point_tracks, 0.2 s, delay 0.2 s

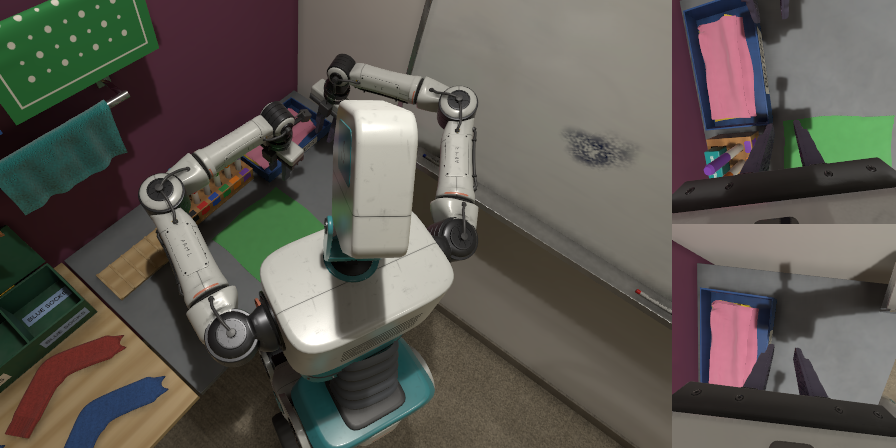R -34 -276 1294, -19 42 89, 76 64 -14, 36. L -159 -150 1202, -11 33 94, 77 62 -14, 36. Base. Camera 1799, 8 -53 -85
0: (331.0, 105.9, 1.187)
1: (316.9, 126.5, 1.297)
2: (330.9, 137.7, 1.290)
10: (277.8, 148.5, 1.089)
11: (286.1, 175.8, 1.198)
12: (271.1, 163.7, 1.205)
base: (0.000, 0.000, 0.000)

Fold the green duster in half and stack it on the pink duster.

0: (323.6, 123.7, 1.160)
1: (310.8, 145.4, 1.269)
2: (325.1, 156.6, 1.258)
10: (268.1, 168.7, 1.064)
11: (278.3, 197.1, 1.169)
12: (263.3, 184.9, 1.179)
